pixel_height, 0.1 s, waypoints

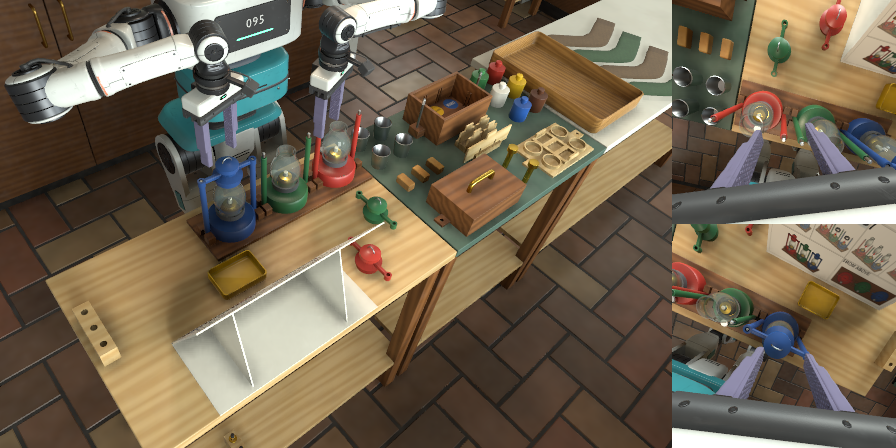R -172 807 874, 0 100 0, -55 0 -83, 66. L 61 843 1038, 0 100 0, -45 0 -89, 70. Base. Camera 1059, 8 76 65, 100 -10 0

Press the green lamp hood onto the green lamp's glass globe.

R210149259500437501500 L347134209500439499500 B500500500
